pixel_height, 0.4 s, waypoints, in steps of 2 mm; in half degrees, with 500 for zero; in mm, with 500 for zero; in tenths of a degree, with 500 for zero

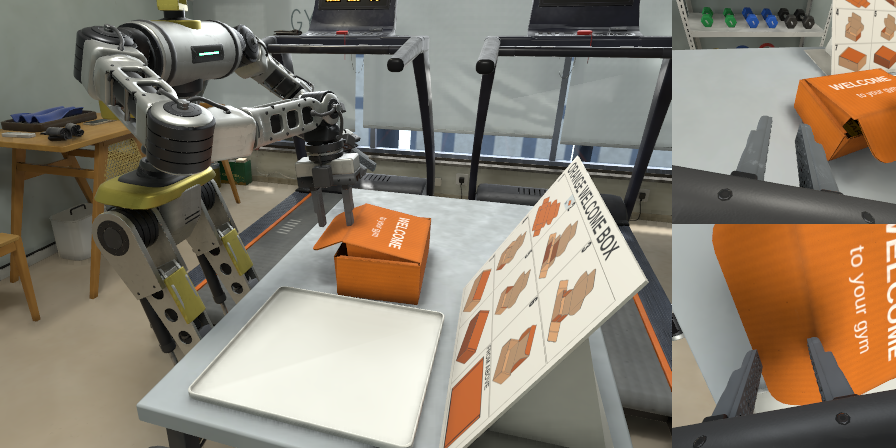R -3 348 883, 14 99 -4, 95 -14 -28, 45. L 69 313 1120, 71 37 -60, -67 9 -74, 24. Base. Camera 1219, 0 38 93, 100 1 0

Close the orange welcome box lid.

R332228425502500508499 L365167453 B500500500
